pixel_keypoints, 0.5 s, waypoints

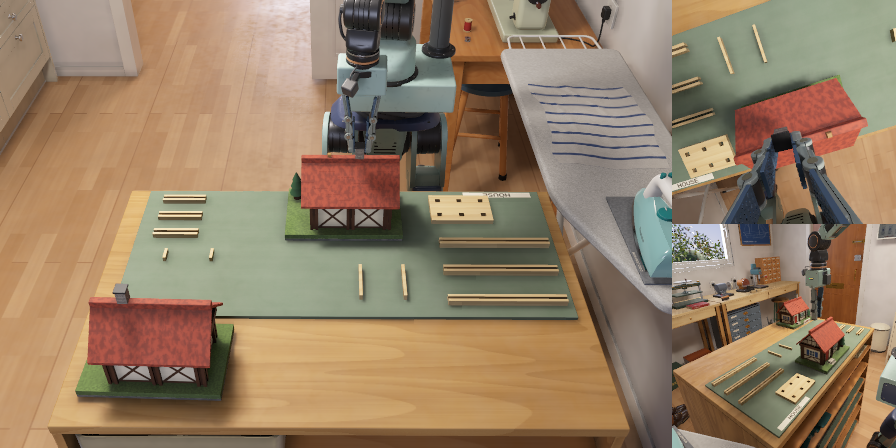R 50 -171 1462, 0 77 64, -100 -4 4, 21. Base. Camera 1069, 0 -75 -66

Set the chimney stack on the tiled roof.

R494290515501367515485366514 B500500500
